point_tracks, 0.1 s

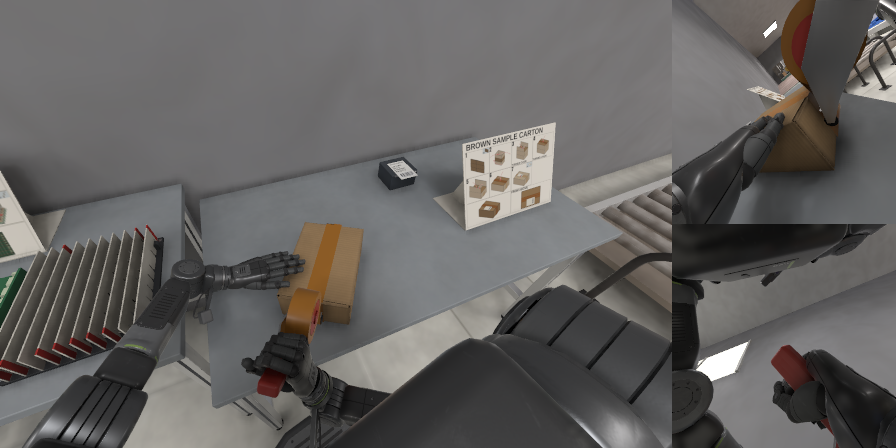R -146 215 432, -90 -40 -15, 40 -70 -59, 0, tips 27 53 113, 21 43 87, 6 33 77, -8 26 73, -20 25 70. L -168 178 737, 41 50 76, -83 54 9, 30, tips 56 -104 74, 27 -144 97, 4 -154 102, -18 -145 97, -40 -123 85. Base. Head -32 46. Camera 701, 0 -69 -72
0: (312.8, 377.7, 0.450)
1: (244.2, 357.0, 0.438)
2: (246.7, 352.0, 0.426)
3: (0.027, 0.053, 0.113)
4: (0.021, 0.043, 0.087)
5: (0.006, 0.033, 0.077)
6: (-0.008, 0.026, 0.073)
7: (-0.020, 0.025, 0.070)
10: (245.9, 271.2, 0.645)
11: (267.3, 291.5, 0.739)
12: (281.9, 282.1, 0.734)
13: (0.056, -0.104, 0.074)
14: (0.027, -0.144, 0.097)
15: (0.004, -0.154, 0.102)
16: (-0.018, -0.145, 0.097)
17: (-0.040, -0.123, 0.085)
base: (0.000, 0.000, 0.000)
head: (-0.560, 0.803)

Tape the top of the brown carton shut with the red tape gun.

0: (317.1, 349.2, 0.453)
1: (249.7, 326.6, 0.445)
2: (252.8, 319.5, 0.435)
3: (0.029, 0.065, 0.106)
4: (0.020, 0.037, 0.085)
5: (0.006, 0.032, 0.071)
6: (-0.008, 0.026, 0.071)
7: (-0.020, 0.025, 0.065)
10: (247.6, 273.5, 0.650)
11: (269.1, 293.1, 0.743)
12: (279.6, 286.9, 0.740)
13: (0.057, -0.104, 0.075)
14: (0.027, -0.137, 0.103)
15: (0.007, -0.145, 0.111)
16: (-0.018, -0.143, 0.100)
17: (-0.039, -0.123, 0.085)
head: (-0.558, 0.803)
